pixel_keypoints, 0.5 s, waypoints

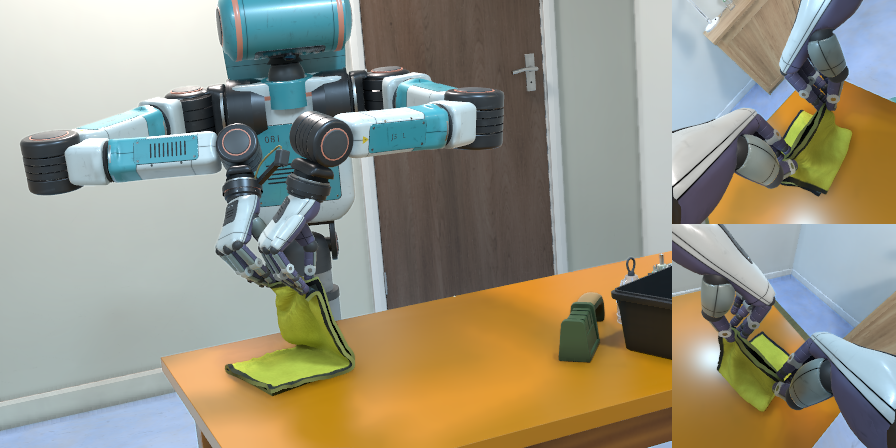R -104 84 1527, 54 83 15, -55 48 -69, 0, tips 15 41 123, 21 54 121, 4 49 123, -13 48 120, -28 50 106. L -52 87 1438, 35 89 27, 92 -39 9, 0, tips 17 -38 123, 22 -53 121, 5 -52 125, -13 -48 119, -27 -50 106. Camera 507, -10 -98 -20

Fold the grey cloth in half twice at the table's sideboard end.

R375528491t502521491i499489496m501494497l500500501 L416530490452633490439641490t500479490i498511496m500509496r500500500l500500500
